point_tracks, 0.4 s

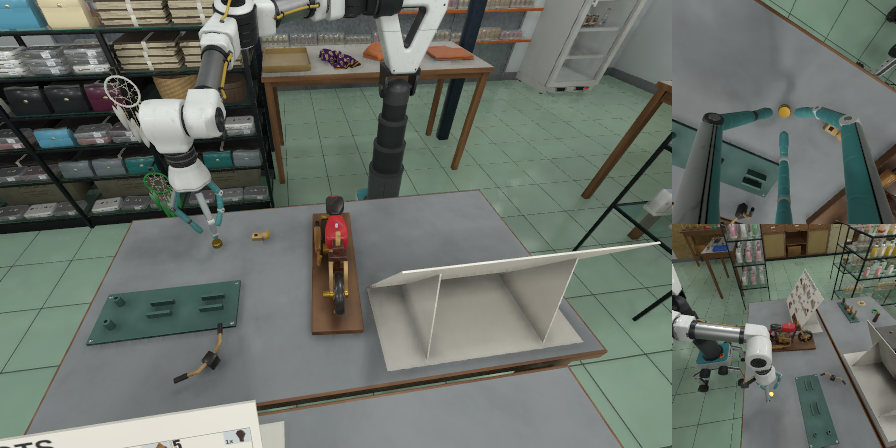R -325 12 774, 0 72 69, 99 -7 8, 39, tips 0 -27 200, 22 13 200, -22 13 200. Base. Camera 1411, 0 -72 -69
0: (194.8, 190.9, 0.690)
1: (198.0, 228.6, 0.771)
2: (221.4, 226.9, 0.776)
3: (0.000, -0.027, 0.200)
4: (0.022, 0.013, 0.200)
5: (-0.022, 0.013, 0.200)
base: (0.000, 0.000, 0.000)

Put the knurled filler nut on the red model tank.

0: (201.1, 206.2, 0.721)
1: (203.5, 240.9, 0.802)
2: (226.1, 239.1, 0.807)
3: (0.000, -0.026, 0.200)
